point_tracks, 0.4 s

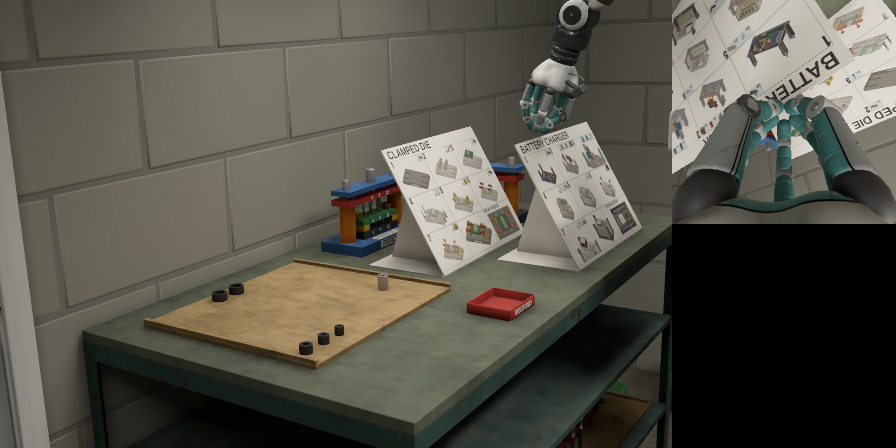R 451 -220 1890, -24 88 42, -77 -43 47, 13, tips 0 -14 147, 14 -5 147, 8 12 147, -8 12 147, -14 -5 147. Base. Camera 544, -4 -97 -23
0: (556.4, 73.2, 1.840)
1: (544.1, 127.1, 1.883)
2: (531.2, 121.6, 1.898)
3: (0.000, -0.014, 0.147)
4: (0.014, -0.005, 0.147)
5: (0.008, 0.012, 0.147)
6: (-0.008, 0.012, 0.147)
7: (-0.014, -0.005, 0.147)
base: (0.000, 0.000, 0.000)

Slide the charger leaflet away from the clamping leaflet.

0: (556.0, 83.5, 1.845)
1: (543.7, 137.1, 1.888)
2: (530.8, 131.5, 1.903)
4: (0.014, -0.004, 0.146)
7: (-0.014, -0.004, 0.146)
